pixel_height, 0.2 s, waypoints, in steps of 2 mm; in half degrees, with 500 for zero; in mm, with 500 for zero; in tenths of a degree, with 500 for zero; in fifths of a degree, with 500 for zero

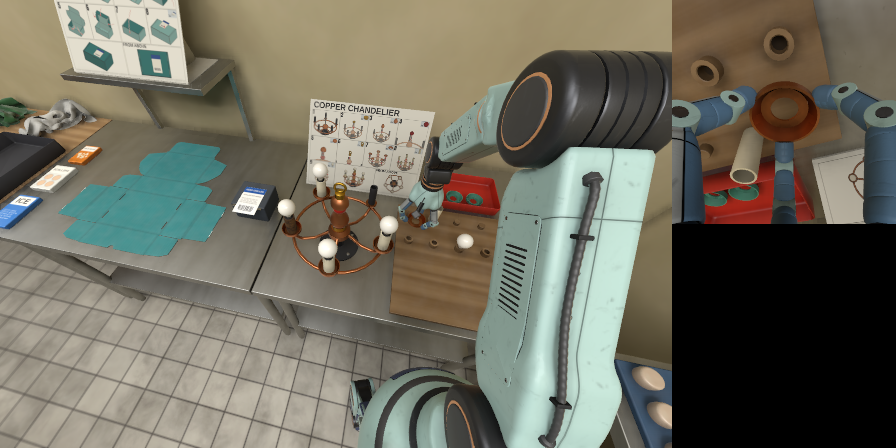R 257 619 471, 1 100 0, -47 1 88, 51, tips 0 -33 146, 29 17 147, -29 17 147. Base. Head -4 54. Camera 1547, 0 81 59, 100 0 0

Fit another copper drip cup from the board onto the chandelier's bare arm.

R412207486500492500485t500511497i486492495m514492495 B500500500
